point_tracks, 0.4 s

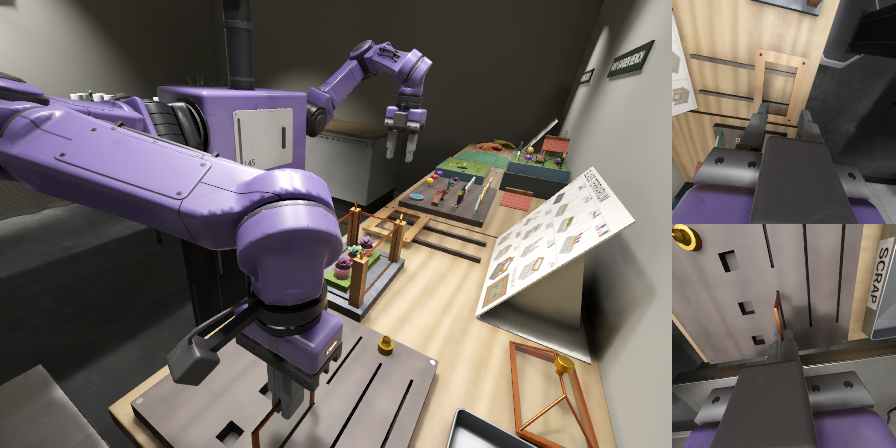R -52 190 328, -7 90 43, 85 28 -45, 2. L 176 -190 828, -7 90 43, -85 -28 45, 44. Base. Camera 392, 7 -90 -43
0: (287.2, 312.3, 0.277)
1: (279.5, 391.5, 0.333)
2: (295.2, 402.4, 0.323)
10: (406.0, 108.1, 0.776)
11: (387.9, 152.3, 0.843)
12: (409.7, 156.5, 0.814)
base: (0.000, 0.000, 0.000)

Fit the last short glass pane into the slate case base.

0: (288.0, 273.5, 0.261)
1: (281.1, 363.5, 0.318)
2: (295.2, 373.9, 0.308)
10: (429.2, 137.3, 0.833)
11: (410.4, 176.5, 0.899)
12: (431.6, 181.2, 0.870)
